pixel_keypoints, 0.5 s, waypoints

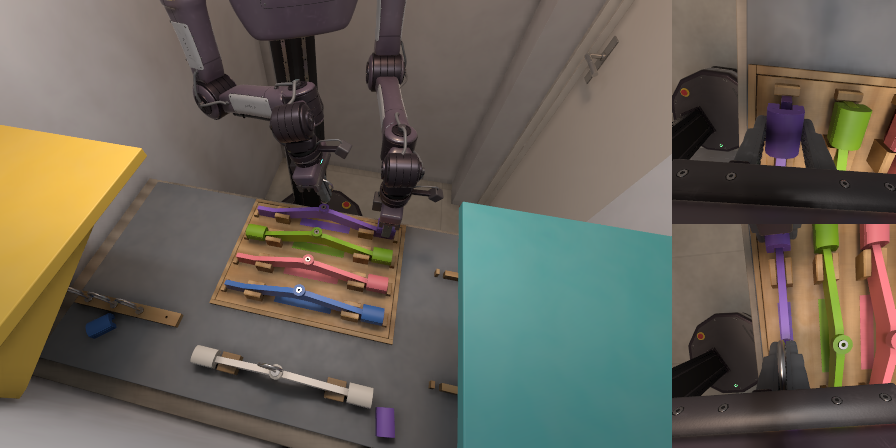R -25 -71 730, 27 57 78, -22 82 -53, 4. L 132 5 782, 1 54 84, -21 83 -52, 35. Base. Camera 1595, -1 -54 -84

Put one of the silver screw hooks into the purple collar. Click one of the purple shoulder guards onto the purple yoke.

R471401498489452495488460500 L557459500549513503551490497 B500500500
